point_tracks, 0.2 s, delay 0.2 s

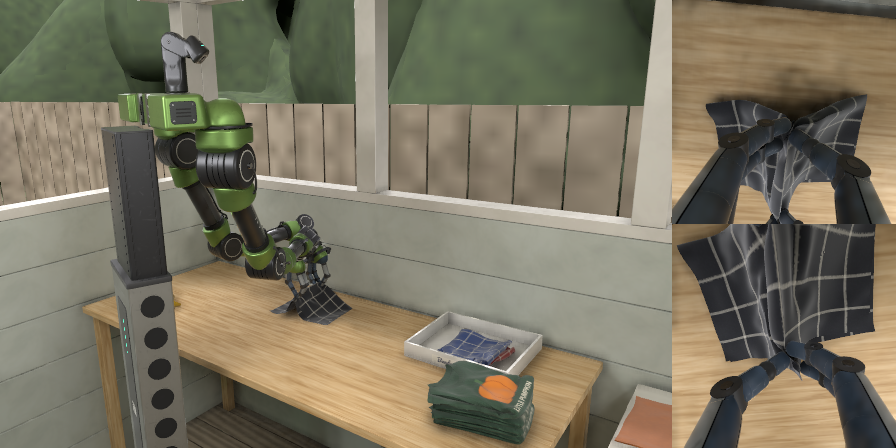R -150 260 2101, 4 96 27, 78 14 -61, 2, tips 0 -2 144, 12 11 146, -12 23 145. L -68 232 2204, 4 96 27, 78 14 -61, 0, tips 0 13 145, 12 -1 147, -12 -7 145. Base. Camera 1659, -2 -97 -25
0: (293.3, 261.9, 2.069)
1: (293.0, 291.3, 2.108)
2: (297.3, 292.6, 2.095)
3: (0.000, -0.002, 0.144)
4: (0.012, 0.011, 0.146)
5: (-0.012, 0.023, 0.145)
10: (316.4, 253.0, 2.171)
11: (319.8, 282.3, 2.198)
12: (316.0, 281.2, 2.210)
13: (0.000, 0.013, 0.145)
14: (0.012, -0.001, 0.147)
15: (-0.012, -0.007, 0.145)
base: (0.000, 0.000, 0.000)

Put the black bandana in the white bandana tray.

0: (292.5, 253.3, 2.060)
1: (292.7, 283.0, 2.099)
2: (296.6, 284.1, 2.087)
3: (0.000, 0.002, 0.142)
4: (0.012, 0.004, 0.144)
10: (316.0, 244.9, 2.163)
11: (319.8, 274.2, 2.190)
12: (315.9, 273.3, 2.202)
13: (0.000, 0.005, 0.142)
14: (0.012, 0.006, 0.144)
15: (-0.012, -0.004, 0.144)
